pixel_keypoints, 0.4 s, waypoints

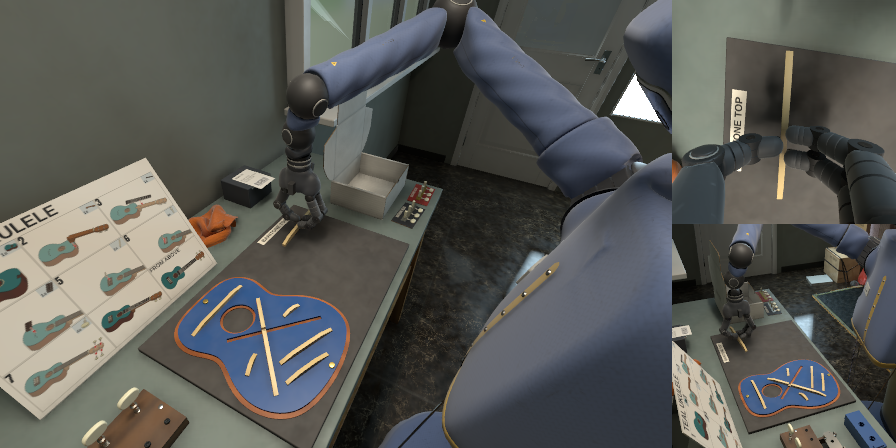R -101 -3 917, -6 78 62, 93 27 -26, 1, tips 0 -13 159, 15 11 160, -15 11 160. Base. Camera 625, 6 -78 -62

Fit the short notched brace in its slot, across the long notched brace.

R459460427457517429462517437t500504498i500498499m500497499 B500500500
